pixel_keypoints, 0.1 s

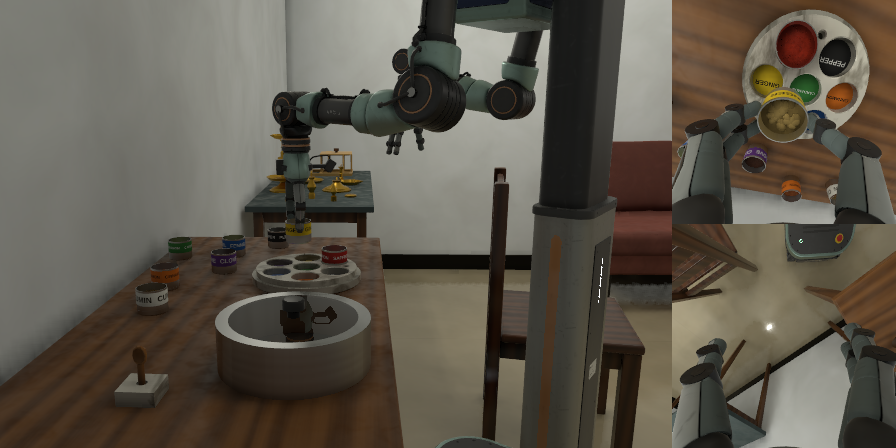R 202 -217 1670, 1 98 21, -63 17 -76, 126, tips 0 -75 146, 12 74 147, -12 74 147. L -80 -5 1243, 1 98 22, 17 21 -96, 45, tips 0 31 145, 12 -31 146, -12 -31 147. Base. Camera 373, -1 -98 -21

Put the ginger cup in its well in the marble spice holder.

R570320500583382500555387500 L468412523470498528468490516t500484496i500513497m500513497 B500500500
